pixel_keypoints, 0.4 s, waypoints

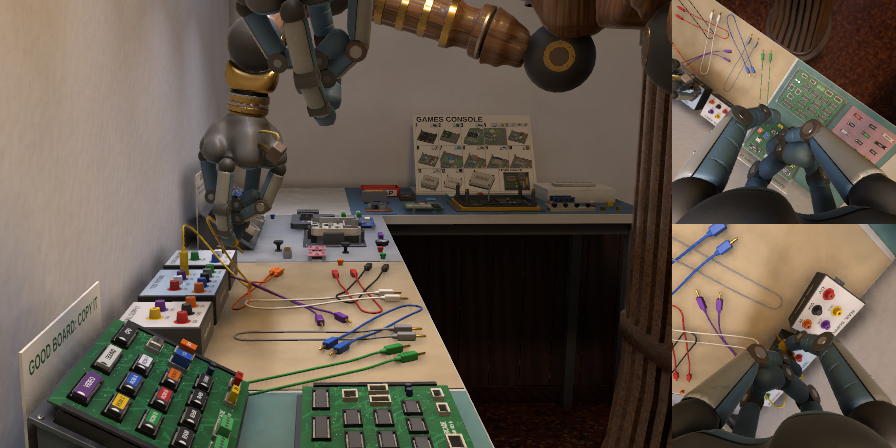R -155 14 1169, -14 97 22, -96 -19 22, 0, tips 0 19 148, 16 0 177, 0 -24 109, -11 0 174. L -9 -127 799, 20 86 48, 97 -11 -22, 0, tips 0 -20 149, 20 0 179, 0 24 109, -20 0 179. Base. Camera 383, 0 -98 -18

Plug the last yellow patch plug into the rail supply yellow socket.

R406385485386503483374496478t500506493i487500492m500499505r511500493 L464145500t500493495i500500500m500502504r500500500 B500500500
